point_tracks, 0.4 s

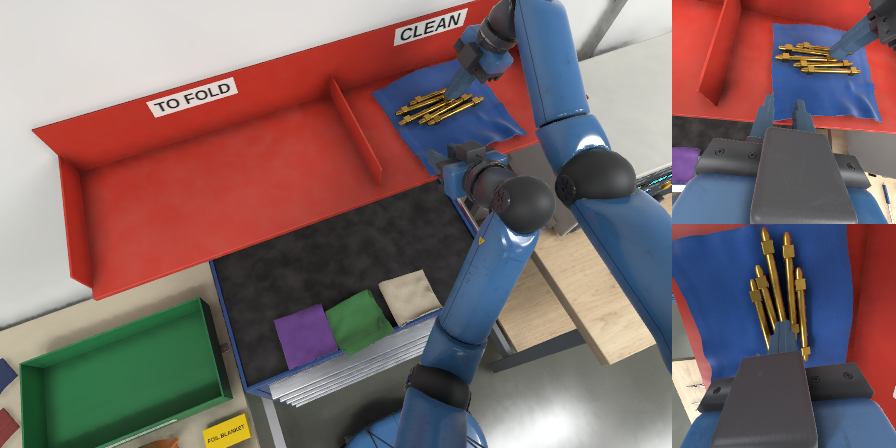R 239 -269 819, -31 45 84, -46 -84 28, 0. L 191 -122 719, -24 -43 87, 95 -29 12, 28. Base. Camera 991, -2 -44 -90
0: (490.0, 42.2, 0.719)
1: (455.3, 94.6, 0.816)
2: (449.9, 87.2, 0.822)
10: (478.7, 177.0, 0.615)
11: (454.3, 151.0, 0.722)
12: (429.5, 158.1, 0.716)
base: (0.000, 0.000, 0.000)

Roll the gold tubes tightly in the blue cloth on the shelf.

0: (495.3, 34.3, 0.712)
1: (468.5, 92.3, 0.811)
2: (456.3, 75.7, 0.825)
10: (478.8, 177.0, 0.615)
11: (454.4, 151.0, 0.722)
12: (429.6, 158.2, 0.716)
